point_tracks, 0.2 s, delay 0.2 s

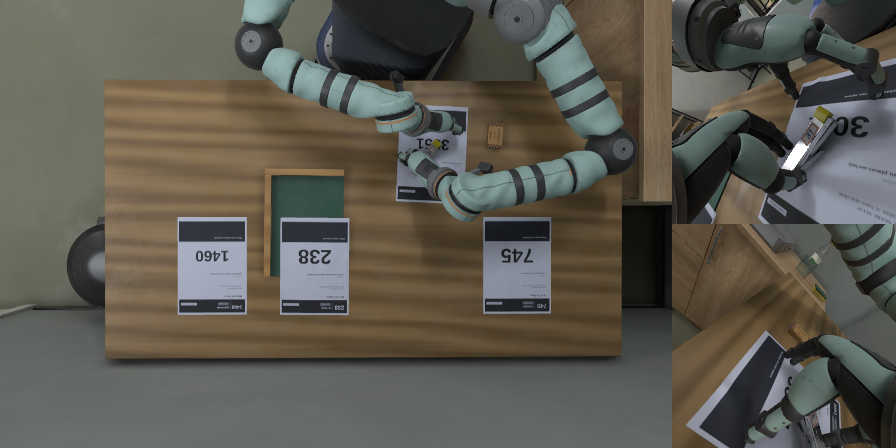R 204 -209 1289, -1 0 100, 99 10 1, 81, tips 13 -11 103, 18 89 104, 3 90 105. L 172 -123 1294, -2 0 100, 76 65 2, 28, tips 13 -19 104, 18 -59 106, 3 -59 105. Base. Camera 1313, 2 1 -100
0: (441.7, 114.7, 1.169)
1: (407.6, 122.1, 1.288)
2: (454.8, 126.9, 1.289)
3: (0.013, -0.011, 0.103)
4: (0.018, 0.089, 0.104)
5: (0.003, 0.090, 0.105)
10: (425.4, 159.7, 1.174)
11: (424.4, 172.6, 1.295)
12: (407.4, 158.0, 1.294)
13: (0.013, -0.019, 0.104)
14: (0.018, -0.059, 0.106)
15: (0.003, -0.059, 0.105)
base: (0.000, 0.000, 0.000)

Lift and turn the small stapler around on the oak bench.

0: (439.2, 116.4, 1.186)
1: (405.9, 124.0, 1.306)
2: (452.5, 127.8, 1.306)
3: (0.013, -0.010, 0.104)
4: (0.017, 0.089, 0.104)
5: (0.003, 0.090, 0.106)
10: (425.4, 159.9, 1.177)
11: (424.5, 172.8, 1.298)
12: (407.5, 158.3, 1.297)
14: (0.018, -0.060, 0.105)
15: (0.004, -0.059, 0.106)
